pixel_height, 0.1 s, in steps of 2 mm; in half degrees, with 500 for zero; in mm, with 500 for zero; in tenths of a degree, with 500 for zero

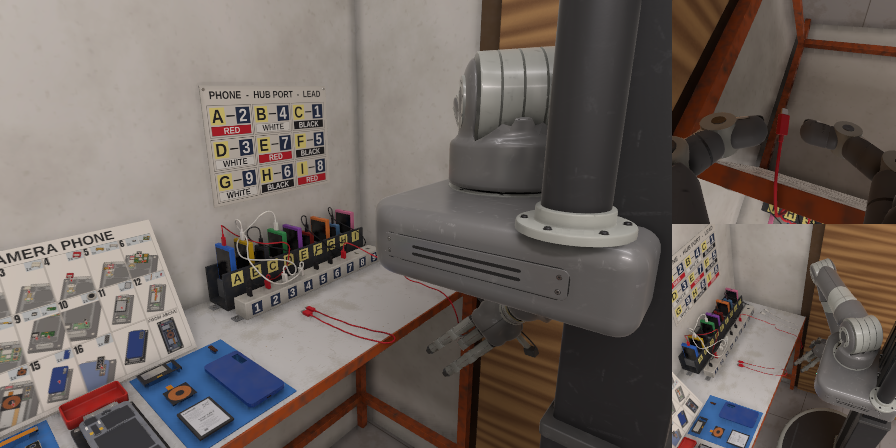R 318 562 924, -23 70 68, -82 24 -52, 26, tips 0 -26 158, 30 125 157, 0 24 160, -30 124 157. Base. Camera 1267, -1 27 96, 100 4 0

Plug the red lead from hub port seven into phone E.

R471329356492485506501t500500500i500500501m500500500r500500500 B500500500
